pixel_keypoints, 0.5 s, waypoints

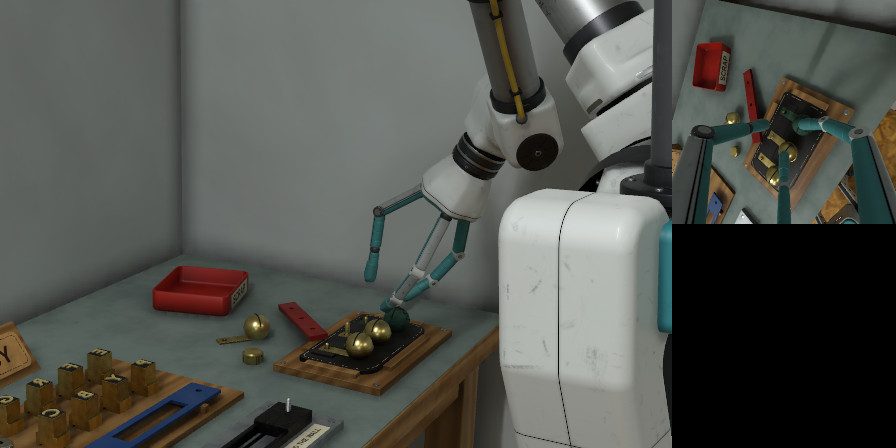R 68 84 1410, -46 76 46, 71 63 -31, 48, tips 0 -30 200, 26 15 200, -28 16 200. Base. Camera 534, 3 -96 -27

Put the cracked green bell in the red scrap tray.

R647525494566576493595631503t500503500i497498500m506496500
